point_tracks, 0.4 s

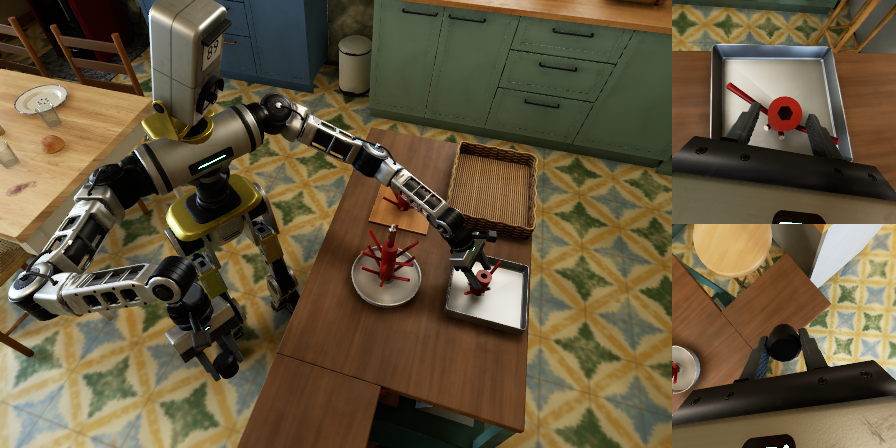R -206 263 778, 29 83 48, -73 52 -45, 40. L 421 149 1199, 54 75 39, -55 66 -50, 64. Base. Camera 1119, -2 -62 -78
0: (195.9, 317.2, 0.721)
1: (238.4, 352.8, 0.791)
2: (211.1, 374.3, 0.764)
10: (463.0, 244.3, 1.153)
11: (474.9, 285.2, 1.178)
12: (485.8, 264.2, 1.221)
base: (0.000, 0.000, 0.000)

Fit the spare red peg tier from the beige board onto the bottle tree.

0: (195.7, 317.1, 0.721)
1: (236.3, 354.1, 0.789)
2: (212.8, 372.7, 0.766)
10: (456.0, 225.8, 1.119)
11: (468.3, 268.3, 1.144)
12: (479.8, 247.3, 1.186)
